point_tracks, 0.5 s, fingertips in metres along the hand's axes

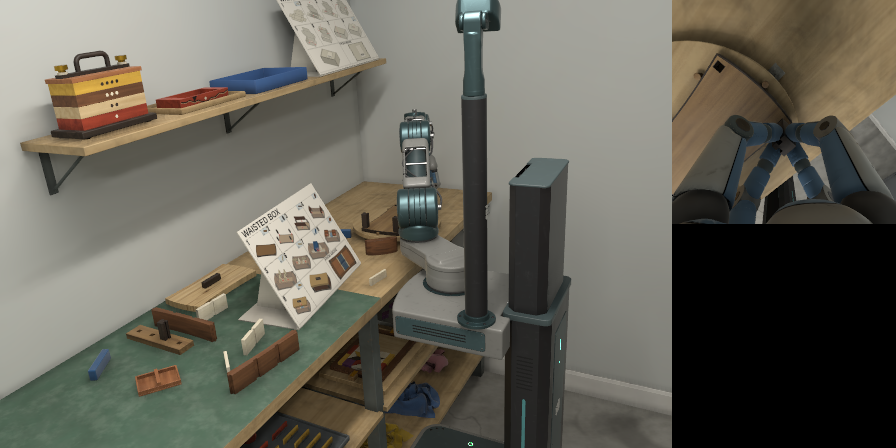R 323 -108 2252, 13 92 37, 85 9 -52, 12, tips 0 -16 156, 16 0 157, 0 16 157, -16 0 157. Base. Camera 817, -9 -93 -35
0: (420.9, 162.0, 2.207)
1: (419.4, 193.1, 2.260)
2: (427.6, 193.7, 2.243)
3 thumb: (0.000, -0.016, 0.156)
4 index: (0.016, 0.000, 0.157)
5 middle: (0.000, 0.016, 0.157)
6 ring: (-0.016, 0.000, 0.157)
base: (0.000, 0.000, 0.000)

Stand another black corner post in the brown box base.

0: (420.9, 162.1, 2.208)
1: (421.0, 193.4, 2.258)
2: (426.0, 193.7, 2.247)
3 thumb: (0.000, 0.008, 0.141)
4 index: (-0.026, 0.001, 0.121)
5 middle: (0.000, -0.028, 0.118)
6 ring: (0.025, 0.001, 0.123)
